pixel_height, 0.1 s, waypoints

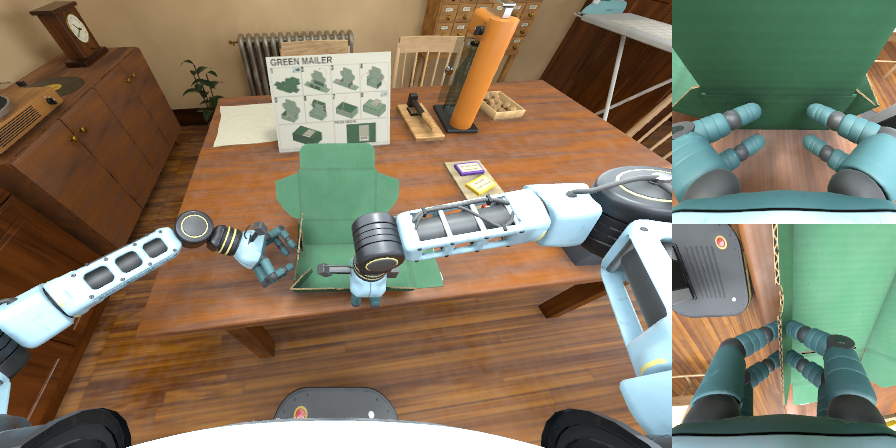R 58 510 222, 0 99 12, 0 -12 99, 0, tips 19 -5 129, 19 7 129, -19 8 127, -19 -5 127. L -103 519 298, 82 57 1, 2 0 -100, 40, tips 19 28 112, 19 -28 113, -19 -28 112, -19 28 112. Base. Head 0 52. Camera 558, 0 78 62, 100 0 0

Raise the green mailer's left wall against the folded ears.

R361289041499500500500t500524484i500465473m500470478r500530477 L271260039499499500501t500500500i500500500m500500500r500500500 B500500500 E504500
